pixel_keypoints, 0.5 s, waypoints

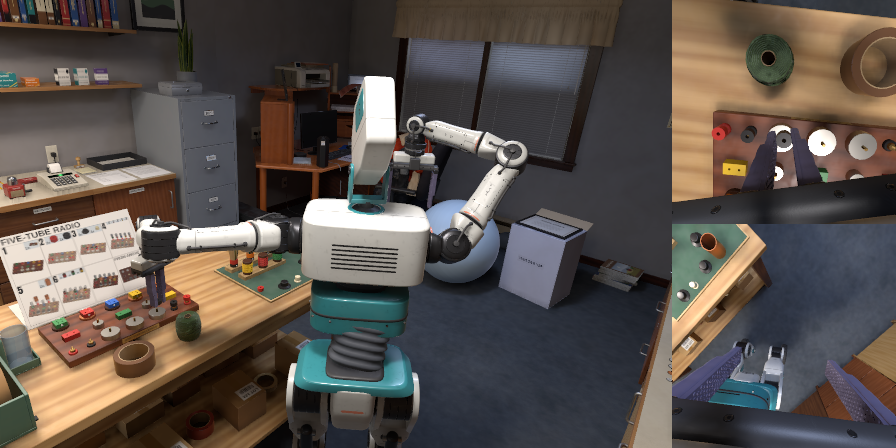R 243 -73 1496, -5 93 37, 100 7 -3, 128. L -569 244 1428, -5 93 38, -43 32 -84, 21. Base. Camera 884, 5 -93 -37

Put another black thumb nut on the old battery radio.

R575414500 L268585424272641431275635421 B500500500
